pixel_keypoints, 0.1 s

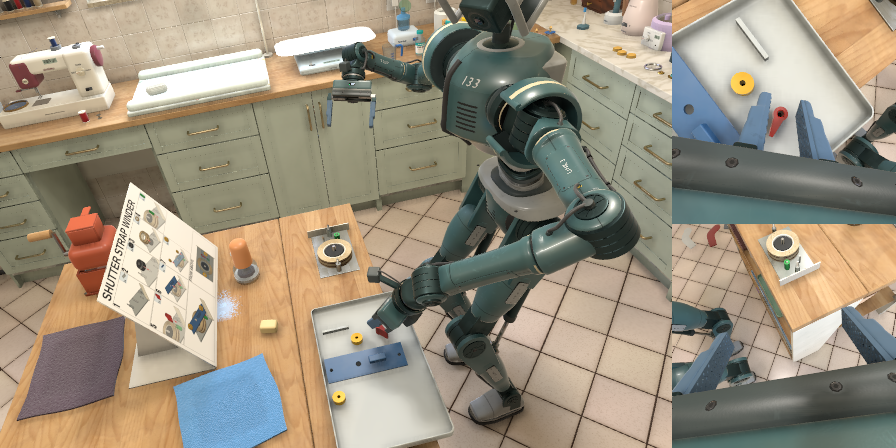R 41 -292 1433, -7 99 -14, -99 -6 10, 110. L 91 203 1078, -39 43 81, 60 -55 58, 27. Base. Camera 880, -13 -78 -61

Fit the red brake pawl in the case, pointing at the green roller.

R516289500 L568617508546632507535653508 B500500500
